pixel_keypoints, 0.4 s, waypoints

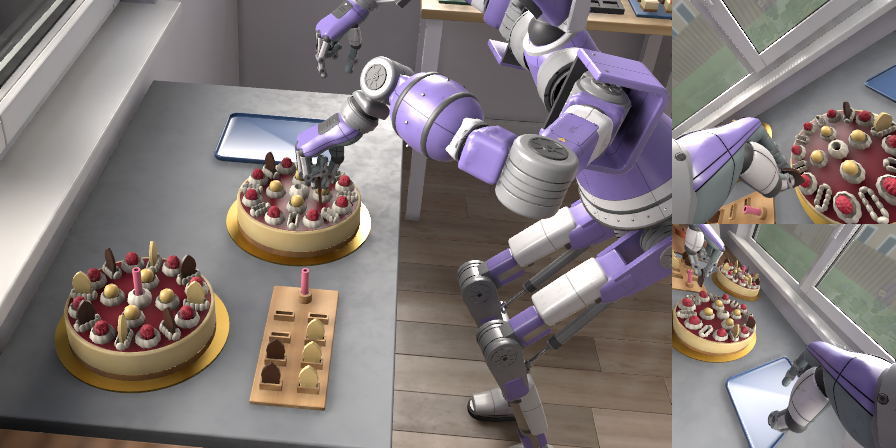R 2 -314 1753, -4 80 59, -90 23 -37, 25, tips 15 19 125, 15 75 126, 6 43 74, -10 40 66. L -30 -71 1466, -4 81 59, 100 -2 8, 0, tips 15 -37 124, 17 -53 126, 7 -44 67, -10 -41 60. Base. Camera 1756, 4 -81 -59

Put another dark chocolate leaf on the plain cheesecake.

R502185500509267499491271501t500500500i500500500m500500499r500500500 L490319531494411528484408531t501495499i501506498m500500500r500500500
